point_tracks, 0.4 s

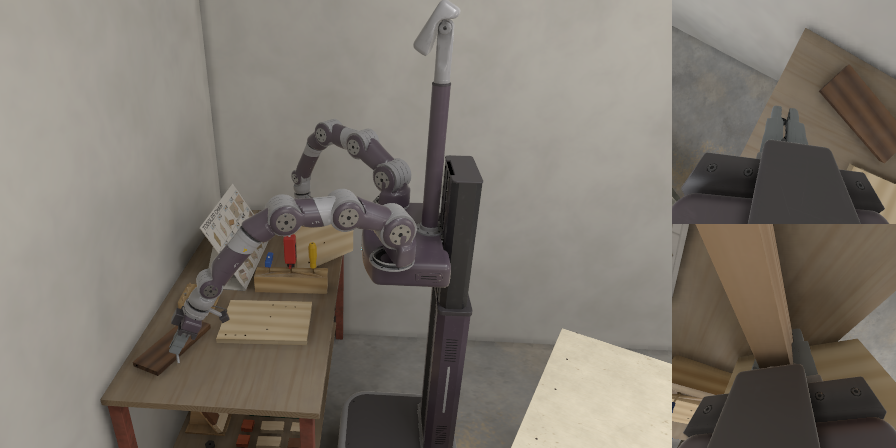R -133 9 2245, 4 91 41, 76 -29 58, 22. L -446 343 1473, -49 82 29, -22 -44 87, 8. Base. Camera 1908, 0 -89 -45
0: (301.9, 198.8, 2.196)
1: (299.8, 226.6, 2.233)
2: (307.7, 223.6, 2.257)
10: (192.6, 312.9, 1.439)
11: (175.0, 343.0, 1.486)
12: (174.5, 349.5, 1.461)
base: (0.000, 0.000, 0.000)

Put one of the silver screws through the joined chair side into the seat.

0: (300.8, 199.1, 2.191)
1: (301.2, 226.2, 2.234)
2: (305.0, 224.8, 2.245)
10: (192.7, 312.7, 1.439)
11: (175.0, 343.8, 1.482)
12: (174.6, 348.4, 1.465)
base: (-0.008, -0.012, 0.014)
